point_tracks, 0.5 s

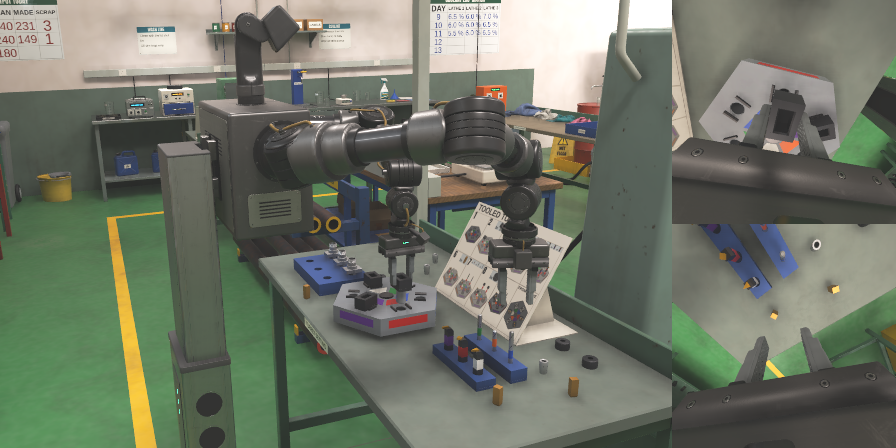R 369 151 1342, 3 96 27, 100 -2 -3, 44. L 171 144 1714, 2 96 28, -94 12 -33, 35. Base. Camera 751, -2 -96 -27
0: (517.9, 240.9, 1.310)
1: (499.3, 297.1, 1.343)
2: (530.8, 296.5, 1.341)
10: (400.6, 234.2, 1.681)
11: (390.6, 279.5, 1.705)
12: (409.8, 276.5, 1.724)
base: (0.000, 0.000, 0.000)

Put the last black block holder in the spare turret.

0: (518.0, 241.2, 1.309)
1: (499.4, 297.3, 1.343)
2: (530.8, 296.8, 1.341)
10: (400.0, 244.9, 1.689)
11: (392.2, 289.6, 1.715)
12: (407.8, 286.9, 1.730)
